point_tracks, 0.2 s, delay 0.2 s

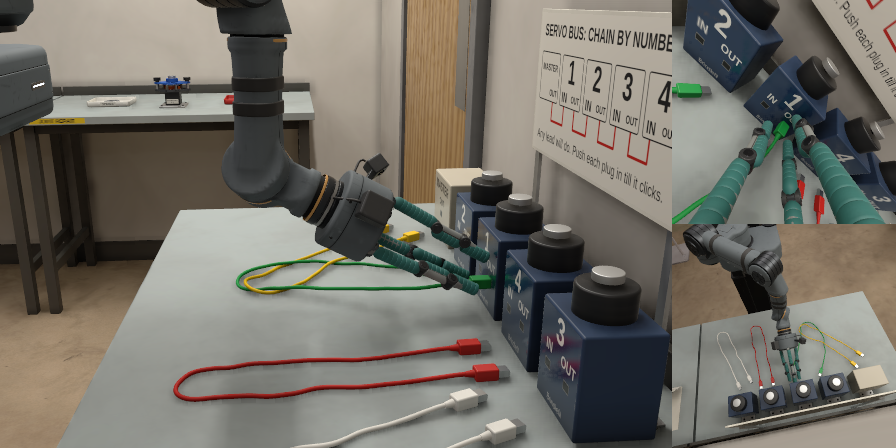R 170 60 896, 88 42 21, 46 -85 -24, 36. Base. Camera 1195, -1 -95 -31
0: (386.0, 231.1, 0.871)
1: (456.0, 287.9, 0.903)
2: (477.9, 251.5, 0.889)
base: (0.000, 0.000, 0.000)

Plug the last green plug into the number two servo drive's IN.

0: (380.0, 225.2, 0.869)
1: (450.2, 282.4, 0.901)
2: (472.2, 245.8, 0.887)
